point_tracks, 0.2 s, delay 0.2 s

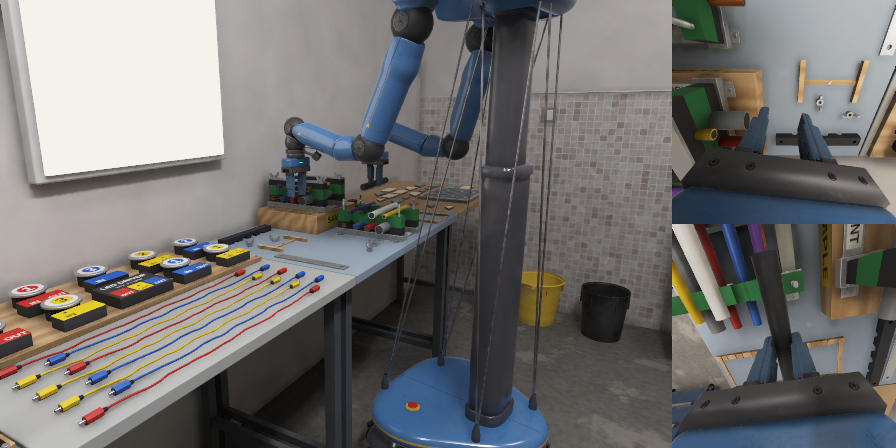R 153 -163 1929, 1 97 24, -86 -11 50, 24. L -139 -111 1724, 1 97 23, -66 18 -73, 42. Base. Camera 456, -1 -97 -23
0: (374.2, 150.9, 1.900)
1: (378.9, 182.0, 1.918)
2: (369.0, 181.2, 1.939)
10: (294.7, 157.3, 1.696)
11: (289.2, 192.7, 1.701)
12: (301.8, 190.3, 1.746)
base: (0.000, 0.000, 0.000)

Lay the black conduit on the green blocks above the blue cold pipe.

0: (372.6, 160.2, 1.812)
1: (374.8, 192.4, 1.836)
2: (370.0, 192.0, 1.846)
10: (294.7, 157.4, 1.696)
11: (289.2, 192.8, 1.702)
12: (301.8, 190.4, 1.747)
